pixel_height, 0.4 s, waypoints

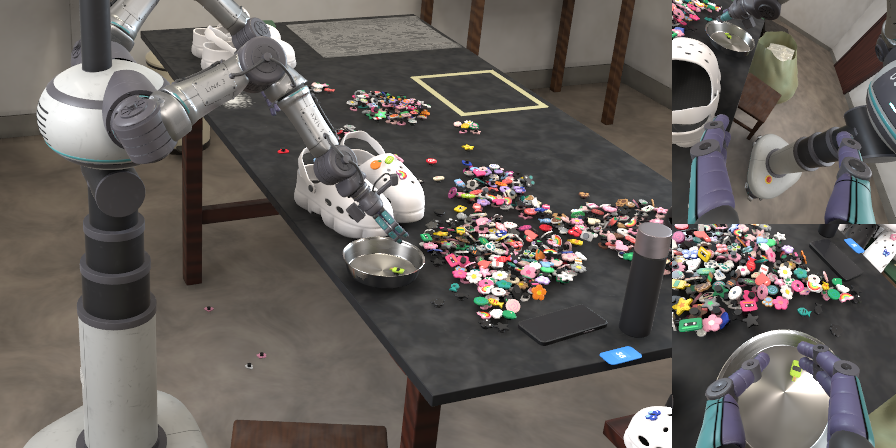R 168 920 1799, 72 69 -13, 3 -21 -98, 23, tips 0 -17 96, 8 16 97, -8 17 97. L -117 796 2095, 10 51 -85, -86 -39 -34, 83, tips 0 50 96, 8 -49 97, -8 -49 97. Camera 1004, 3 45 89, 100 -6 0

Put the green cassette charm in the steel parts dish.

R397207083507465499500t500500500i500500500m500499499 L253101208
